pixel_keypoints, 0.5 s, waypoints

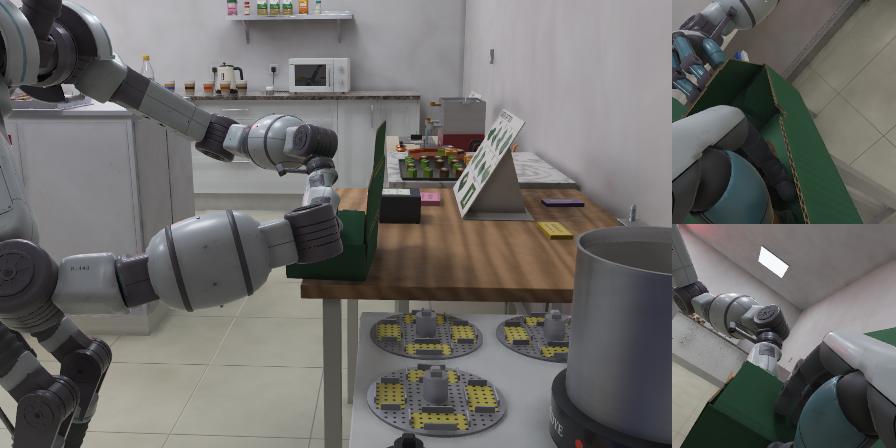R -24 21 1314, 10 49 87, 9 -87 48, 30, tips 21 33 153, 30 84 155, 6 84 154. L -13 47 1509, 29 94 18, 7 -21 98, 12, tips 20 -41 152, 29 -71 153, 6 -75 154. Base. Camera 492, -1 -97 -25

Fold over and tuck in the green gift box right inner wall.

R483484530488555519491521525t500499500i500499500m500501501 L479465503494538502494542506t502497500i501498501m500500500 B500500500
